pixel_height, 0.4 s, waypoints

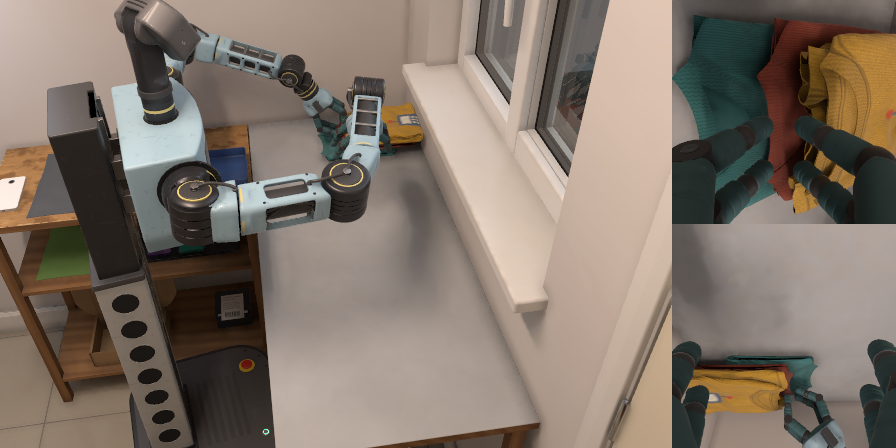R 34 939 1403, -6 91 42, -99 0 -14, 112, tips 18 -66 131, 19 66 131, -19 66 131, -19 -66 131. L -29 1051 1681, 54 84 8, 83 -54 12, 14, tips 19 15 131, 19 -15 131, -19 -16 132, -19 15 131. Base. Camera 1119, -2 65 76, 100 3 0

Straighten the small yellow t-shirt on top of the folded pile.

R361145180t500500500i500500500m500500500r500500500 L337128057497500515499i500500500m500500500r500501500 B500500500
